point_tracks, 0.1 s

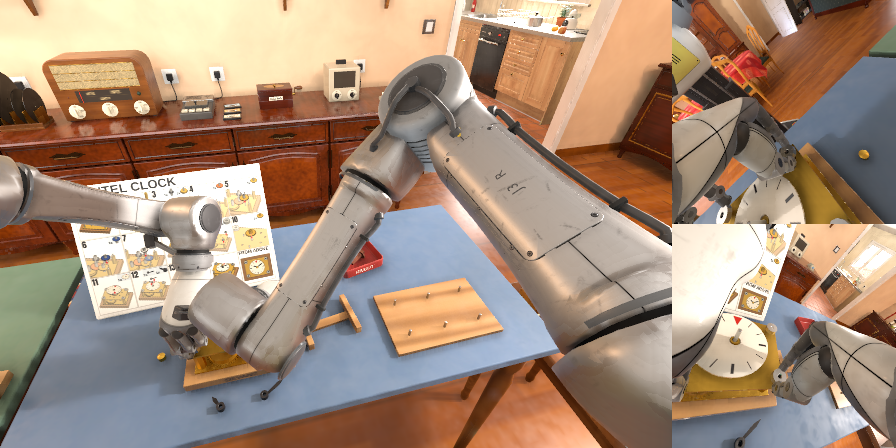R -119 197 625, 1 77 64, 27 -61 74, 9, tips 15 31 134, 17 64 135, 7 48 68, -12 47 60. L -262 220 596, 0 81 58, 0 -58 81, 9, tips 16 -32 134, 17 -66 136, 7 -49 68, -11 -46 60. Base. Camera 638, 0 -79 -61
0: (263.5, 285.4, 0.549)
1: (269.3, 333.0, 0.614)
2: (275.7, 319.9, 0.636)
3: (0.015, 0.031, 0.134)
4: (0.017, 0.064, 0.135)
5: (0.007, 0.048, 0.068)
6: (-0.012, 0.047, 0.060)
10: (172.1, 299.2, 0.526)
11: (193.8, 337.1, 0.607)
12: (188.2, 351.1, 0.584)
13: (0.016, -0.032, 0.134)
14: (0.017, -0.066, 0.136)
15: (0.007, -0.049, 0.068)
16: (-0.011, -0.046, 0.060)
base: (0.000, 0.000, 0.000)

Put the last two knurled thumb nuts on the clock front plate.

0: (263.8, 285.1, 0.549)
1: (269.9, 332.6, 0.615)
2: (275.7, 319.8, 0.636)
3: (0.015, 0.030, 0.134)
4: (0.017, 0.065, 0.135)
10: (172.6, 299.2, 0.526)
11: (193.9, 337.6, 0.606)
12: (189.2, 350.7, 0.584)
14: (0.016, -0.066, 0.136)
15: (0.007, -0.048, 0.068)
